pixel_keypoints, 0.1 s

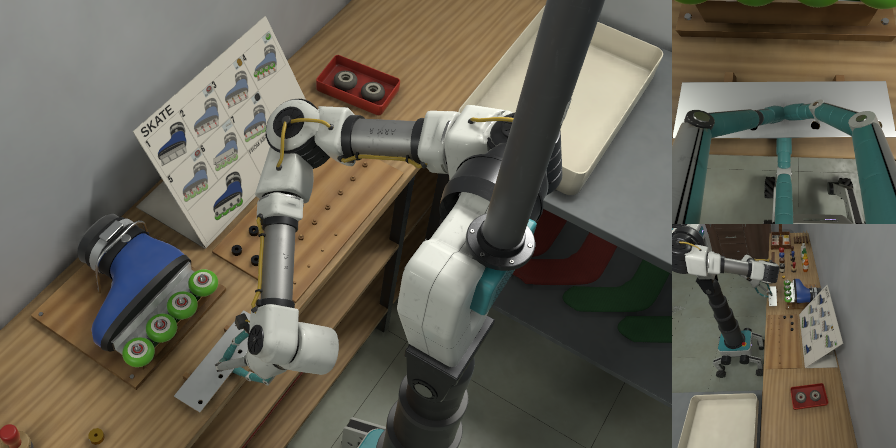R -204 256 1626, -56 19 81, 78 -21 59, 7, tips 0 -4 198, 5 2 198, -18 10 199. Base. Camera 1487, 4 -60 -80

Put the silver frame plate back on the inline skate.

R422695501387705502396700500t500512495i484492493m518490493
